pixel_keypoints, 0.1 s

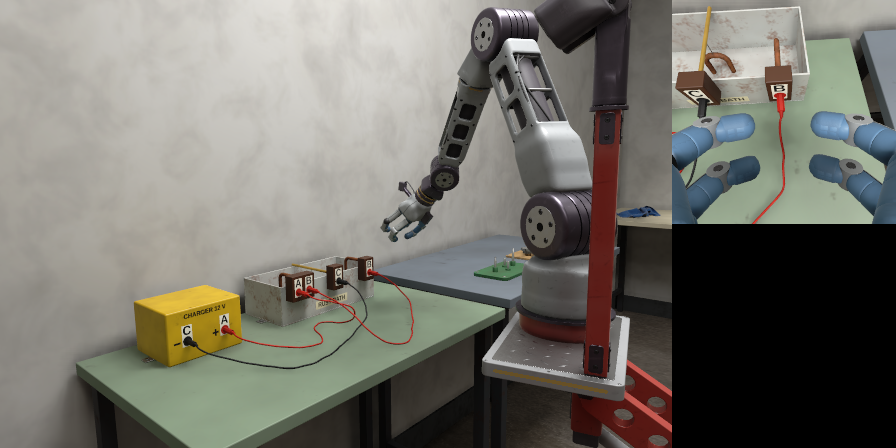R 174 32 1520, -44 67 61, 74 -12 67, 38, tips 18 -27 130, 18 27 131, -18 27 131, -18 -27 131. Base. Camera 481, -3 -99 -15

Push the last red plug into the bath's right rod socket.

R580472500551517498566512502t500497500i500504500m500503500r500496500
